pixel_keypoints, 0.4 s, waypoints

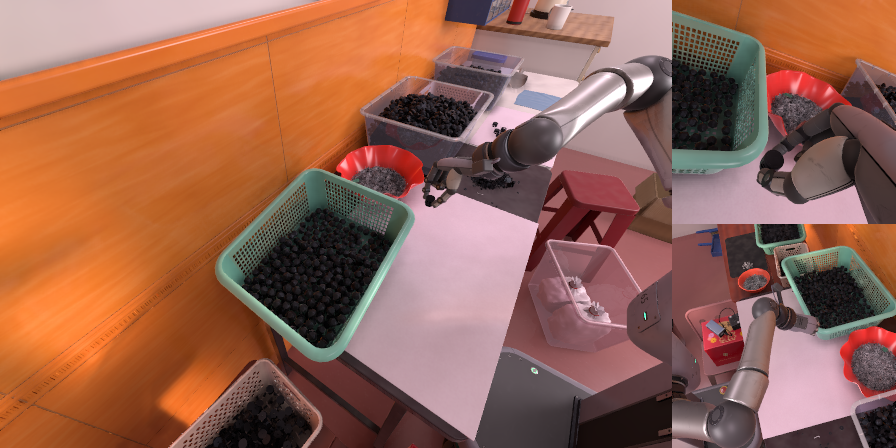R 196 -53 607, -33 77 55, -44 -64 63, 7, tips 12 25 104, 13 53 105, 6 37 59, -8 35 52. Camera 556, 0 -70 -71

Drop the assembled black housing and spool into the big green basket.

R552400477532486476525477466t500503499i500497499m500500500r500500500
